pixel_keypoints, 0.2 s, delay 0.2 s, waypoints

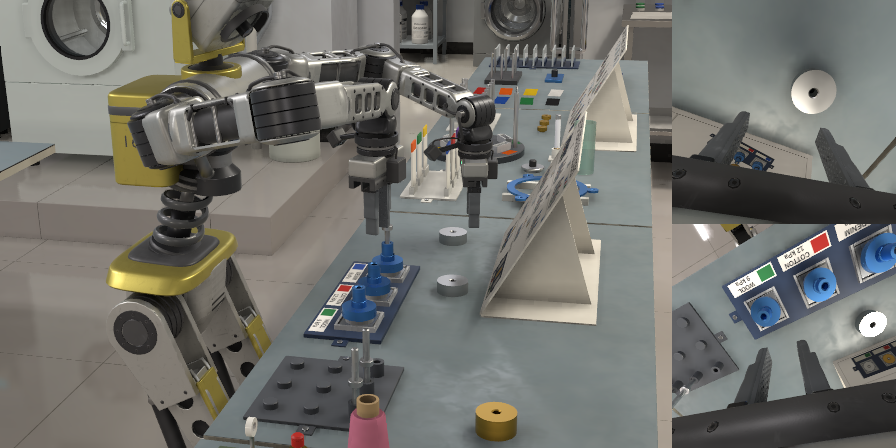R 68 -1 1765, 3 94 33, 47 -30 83, 30. L 271 -18 2142, 2 95 33, 7 -33 94, 76. Base. Camera 1567, -2 -95 -32

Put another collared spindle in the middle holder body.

R534422444529541444543526446 L636397500634473500636496500 B500500500
